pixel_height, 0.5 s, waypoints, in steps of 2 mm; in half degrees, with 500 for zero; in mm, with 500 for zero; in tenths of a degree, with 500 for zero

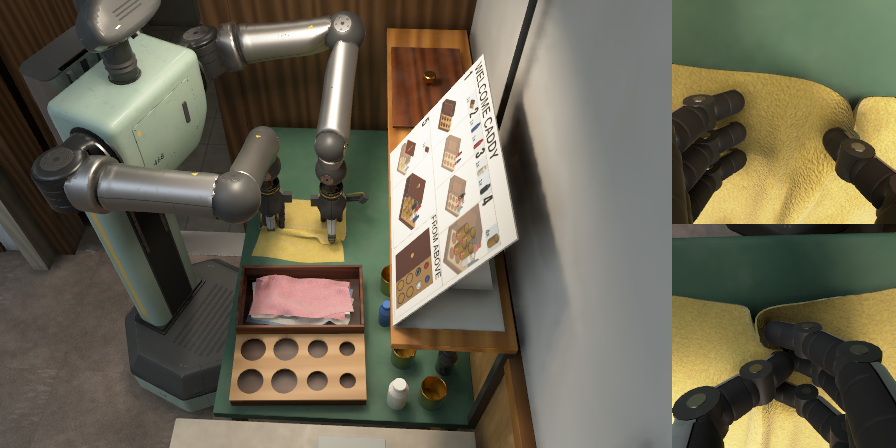R -175 1246 987, 0 100 1, -1 -1 100, 0, tips 0 -3 140, 23 -3 143, 0 9 147, -23 -5 143. L -14 1244 974, 0 100 2, 2 2 -100, 53, tips 0 36 145, 23 -35 147, 0 -34 147, -23 -34 146. Base. Camera 2065, 0 78 62, 100 0 0

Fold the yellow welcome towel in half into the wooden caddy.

R273224408500499501500t500508496i500500500m500488495r500501500 L331228411500504500488t500494500i500507499m500507500r500506500 B500500500
